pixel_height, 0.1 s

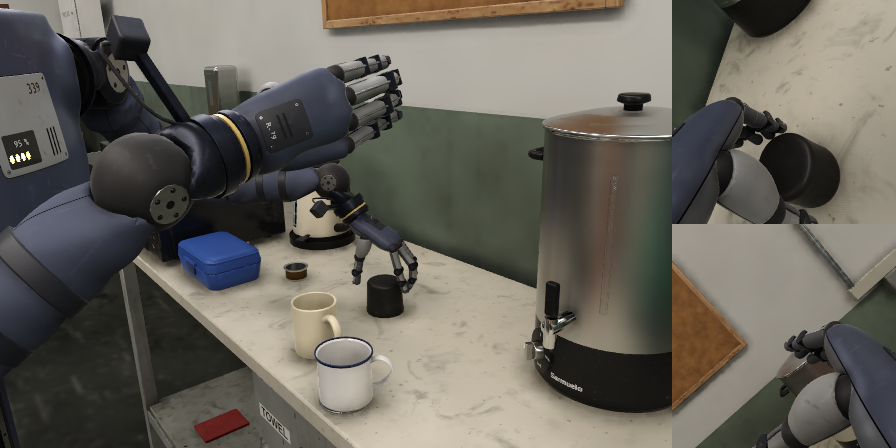R -11 50 595, 20 -1 98, 94 -29 -20, 96, tips 15 -12 123, 21 106 124, 4 106 125, -13 107 122, -28 104 102. L 65 470 1093, 0 100 0, -91 -1 41, 89, tips 15 6 124, 21 -97 127, 4 -99 125, -12 -100 122, -28 -99 105. Camera 531, -2 30 95, 100 6 0

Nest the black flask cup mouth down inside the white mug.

R326088482 L381281062t500500499i500496498m500500500r500499500l500500500
